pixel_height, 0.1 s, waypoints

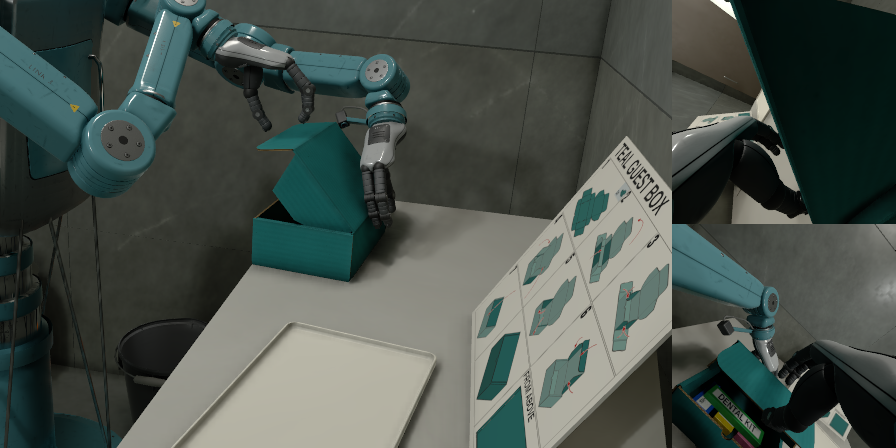R -61 256 1170, 34 94 -8, 92 -34 -20, 47, tips 15 16 124, 21 78 125, 4 78 125. L 106 391 1154, 26 96 -11, 24 5 97, 73, tips 15 -3 125, 21 -91 125, 4 -90 125. Camera 456, 2 34 94, 100 -7 0

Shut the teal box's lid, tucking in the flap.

R293116204502500507503t500499500i500502500m500501500 L384210065500500500501t500500500i500500500m500500500
